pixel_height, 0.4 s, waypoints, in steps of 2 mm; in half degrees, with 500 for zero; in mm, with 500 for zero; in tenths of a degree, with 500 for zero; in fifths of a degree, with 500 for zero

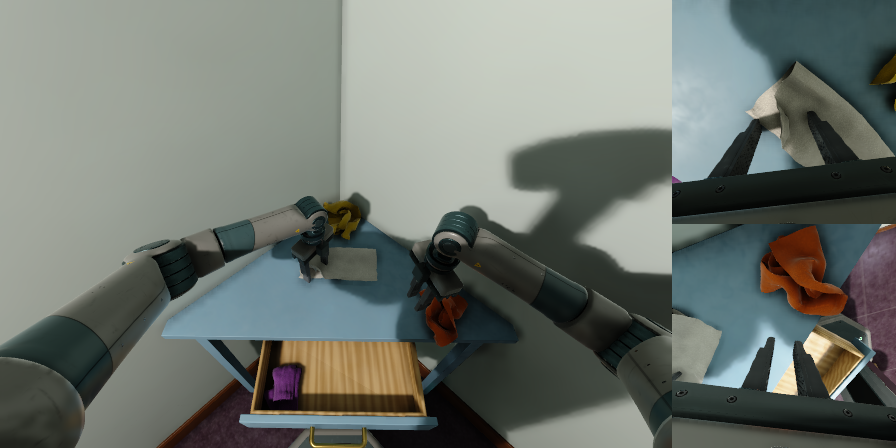R 206 685 340, -8 100 -3, 32 0 -95, 29. L -64 783 494, 0 100 0, 62 0 78, 72. Base. Head 0 49. Camera 1596, 0 75 66, 100 0 0

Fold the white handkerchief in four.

R415299456 L313270406500500500506 B500500500
